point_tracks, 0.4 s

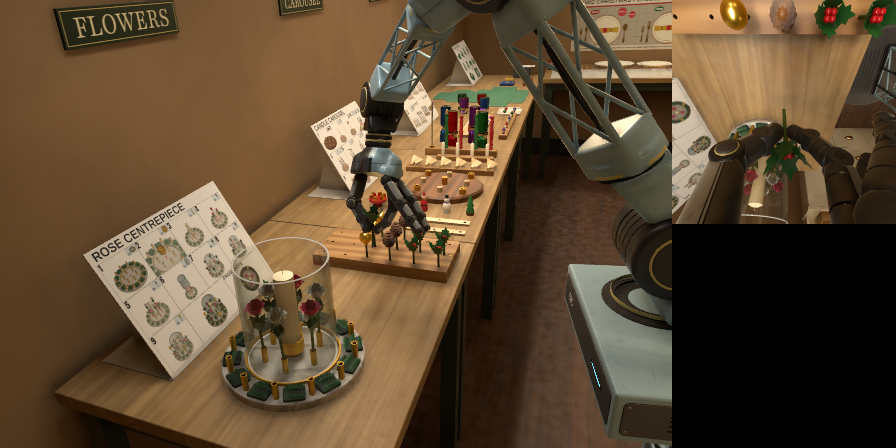R 84 0 1205, -6 99 15, 90 12 -42, 2, tips 0 -12 176, 30 116 164, 0 13 178, -30 117 163. Camera 692, -7 -91 -41
0: (375.2, 170.6, 1.188)
1: (367.1, 222.3, 1.210)
2: (375.9, 223.4, 1.201)
3: (0.000, -0.012, 0.176)
4: (0.030, 0.116, 0.164)
5: (0.000, 0.013, 0.178)
6: (-0.030, 0.117, 0.163)

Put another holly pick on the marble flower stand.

0: (348.7, 190.0, 1.123)
1: (341.7, 244.6, 1.143)
2: (350.4, 245.6, 1.136)
3: (0.000, -0.010, 0.175)
5: (0.000, 0.008, 0.177)
6: (-0.030, 0.120, 0.161)
